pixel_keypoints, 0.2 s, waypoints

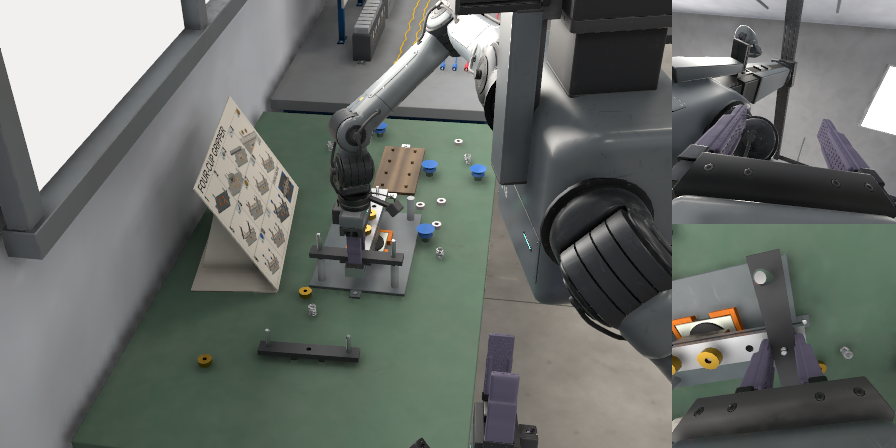R 44 61 1869, 4 83 56, -21 56 -80, 30. L 182 153 964, 4 -96 -28, -15 27 -95, 94. Base. Camera 1191, -4 -83 -56

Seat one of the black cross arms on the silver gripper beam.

R518470501520537494518545507 L655849500 B500500500
